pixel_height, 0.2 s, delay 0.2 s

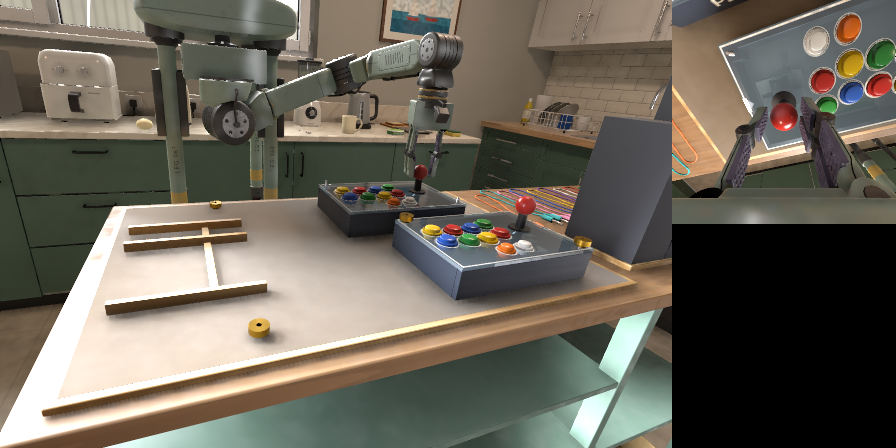R 211 182 829, 0 100 0, -100 0 -8, 41. Base. Camera 305, 3 38 93, 100 -8 0

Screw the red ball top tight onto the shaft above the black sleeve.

R420167122500391500500 B500500500
